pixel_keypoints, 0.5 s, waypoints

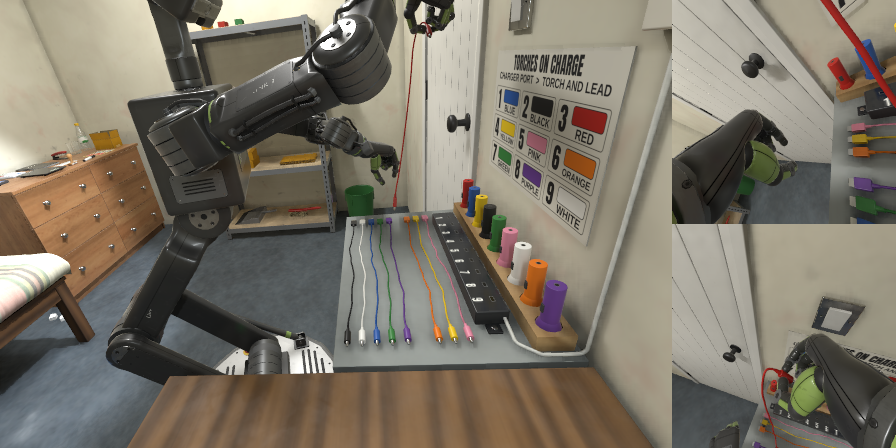R 201 -409 723, 14 54 83, 99 -6 -13, 1, tips 17 34 106, 19 56 108, 6 45 64, -10 43 57, -22 42 51. L 154 -138 988, 31 74 60, -82 53 -23, 15, tips 15 -25 125, 15 -68 125, 6 -43 74, -10 -40 66, -22 -39 59. Base. Camera 1241, -11 -89 -44

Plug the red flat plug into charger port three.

R606130520596215517602214518t500503498i501495497m500500500r500500500l500500500 L539377504553436479558429482t500500500i500500500m499500500r500500500l500500499 B500500500
